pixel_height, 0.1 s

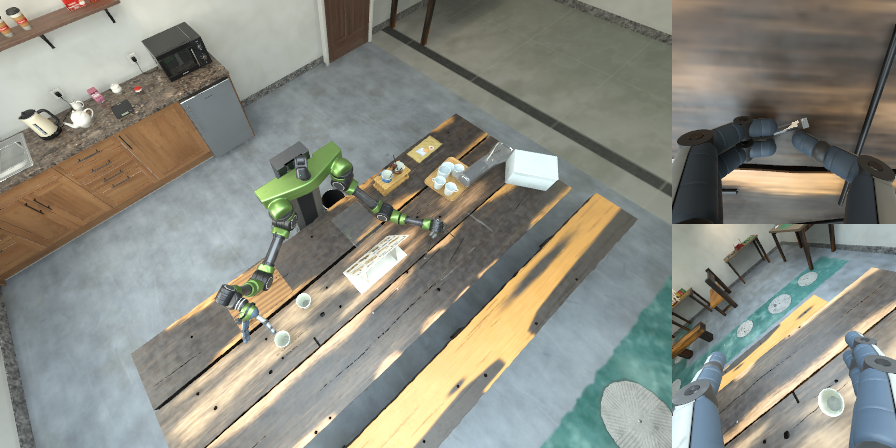R -427 1319 133, 37 51 -78, -91 37 -19, 126, tips 0 -75 146, 12 74 147, -12 74 147. L 592 1848 844, 0 100 0, 80 0 60, 14, tips 0 16 129, 12 -15 130, -12 -14 129. Base. Camera 1850, -6 89 46, 100 6 0

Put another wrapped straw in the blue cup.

R259334531500500500500t500500500i500500500m500500500 L434234000501500501501t500500500i500500500m500500501 B500500500
